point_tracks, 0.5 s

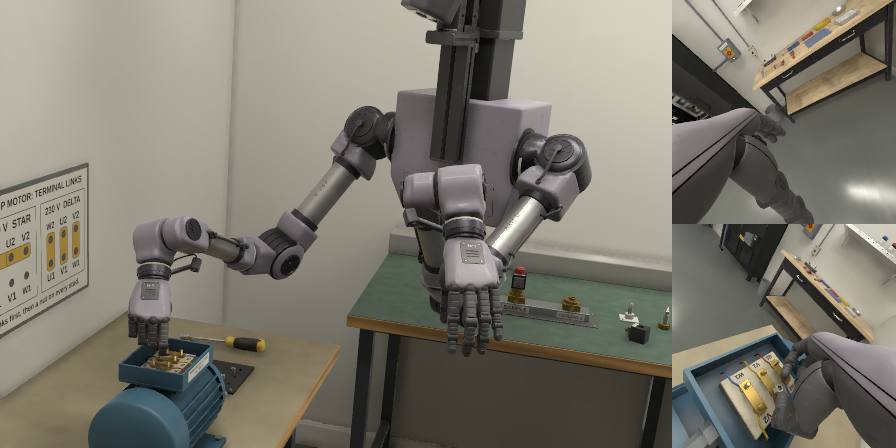R -341 246 1605, -8 96 26, 14 26 -95, 9, tips 15 29 108, 22 64 109, 5 43 74, -11 40 66, -27 37 59. L 174 160 1253, -7 96 25, -5 -26 96, 96, tips 15 12 123, 26 -105 124, 5 -106 125, -16 -106 122, -40 -102 103. Base. Camera 883, 7 -96 -26
0: (158.9, 292.1, 1.574)
1: (158.0, 347.9, 1.619)
2: (157.1, 354.2, 1.591)
3: (0.015, 0.029, 0.108)
4: (0.022, 0.064, 0.109)
5: (0.005, 0.043, 0.074)
6: (-0.011, 0.040, 0.066)
7: (-0.027, 0.037, 0.059)
10: (460.3, 253.1, 1.222)
11: (444.3, 315.4, 1.309)
12: (458.9, 345.1, 1.197)
13: (0.015, 0.012, 0.123)
14: (0.026, -0.105, 0.124)
15: (0.005, -0.106, 0.125)
16: (-0.016, -0.106, 0.122)
17: (-0.040, -0.102, 0.103)
base: (0.000, 0.000, 0.000)

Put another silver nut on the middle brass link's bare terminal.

0: (166.6, 273.5, 1.617)
1: (152.6, 330.5, 1.643)
2: (151.2, 334.6, 1.612)
3: (0.015, 0.028, 0.108)
4: (0.022, 0.065, 0.109)
6: (-0.011, 0.041, 0.065)
7: (-0.027, 0.038, 0.058)
10: (460.3, 253.0, 1.222)
11: (444.2, 315.4, 1.309)
12: (458.8, 345.0, 1.197)
